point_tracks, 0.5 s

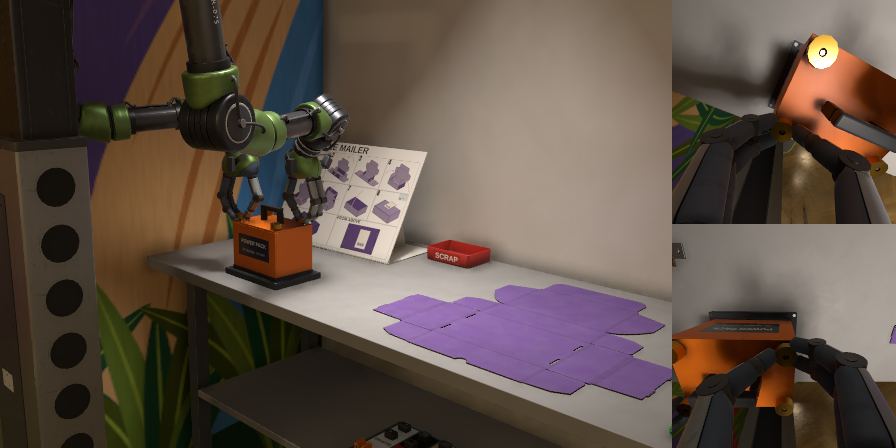R -72 -19 1608, 1 98 22, 77 14 -62, 15, tips 0 -16 144, 12 15 146, -12 17 146. L -218 -25 1639, -2 98 22, 89 12 -44, 13, tips 0 16 144, 12 -15 146, -12 -14 146. Base. Camera 1285, 1 -98 -22
0: (302.0, 161.7, 1.582)
1: (297.2, 213.7, 1.619)
2: (308.6, 215.7, 1.598)
3: (0.000, -0.016, 0.144)
4: (0.012, 0.015, 0.146)
5: (-0.012, 0.017, 0.146)
10: (239.6, 159.9, 1.613)
11: (246.1, 212.7, 1.632)
12: (234.0, 211.1, 1.647)
13: (0.000, 0.016, 0.144)
14: (0.012, -0.015, 0.146)
15: (-0.012, -0.014, 0.146)
base: (0.000, 0.000, 0.000)

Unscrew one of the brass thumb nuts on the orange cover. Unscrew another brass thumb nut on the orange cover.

0: (302.7, 161.4, 1.583)
1: (297.8, 212.7, 1.627)
2: (308.7, 216.2, 1.591)
3: (0.000, -0.022, 0.145)
4: (0.012, 0.021, 0.146)
5: (-0.012, 0.023, 0.147)
10: (238.7, 159.5, 1.612)
11: (246.0, 213.0, 1.624)
12: (233.7, 210.3, 1.652)
13: (0.000, 0.021, 0.144)
14: (0.012, -0.021, 0.146)
15: (-0.012, -0.020, 0.146)
